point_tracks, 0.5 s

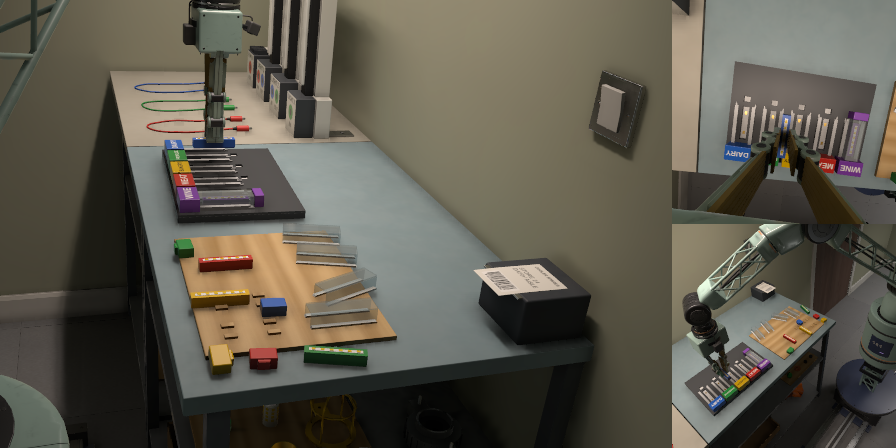R -245 -190 1498, -8 92 39, 29 40 -87, 15. Base. Camera 1438, 9 -91 -41
0: (214.2, 69.0, 1.451)
1: (211.7, 126.1, 1.513)
2: (214.4, 131.1, 1.483)
base: (0.000, 0.000, 0.000)

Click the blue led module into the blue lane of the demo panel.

0: (206.9, 73.3, 1.540)
1: (205.2, 127.5, 1.598)
2: (206.5, 130.5, 1.581)
